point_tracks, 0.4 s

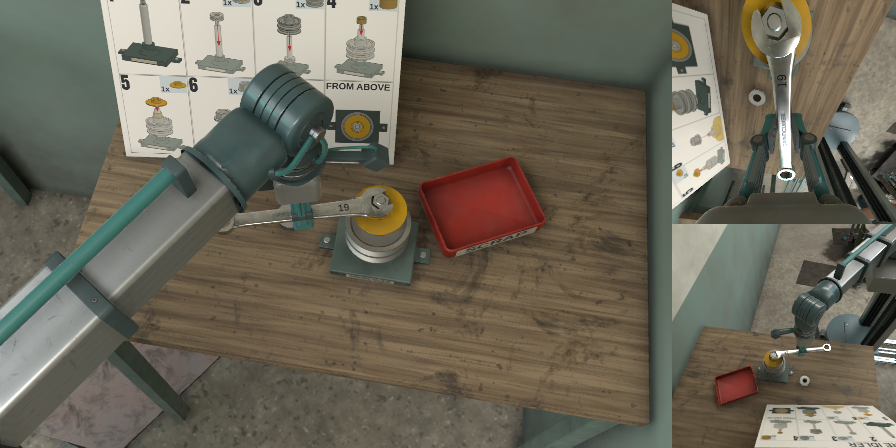R -44 -18 935, 2 42 91, 12 90 -41, 19. Base. Camera 1008, 0 -42 -91
0: (293.9, 162.3, 0.825)
1: (299.2, 194.9, 0.943)
2: (302.3, 222.4, 0.926)
base: (0.000, 0.000, 0.000)

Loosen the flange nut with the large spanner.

0: (298.5, 177.5, 0.816)
1: (301.3, 212.3, 0.931)
2: (308.3, 232.6, 0.919)
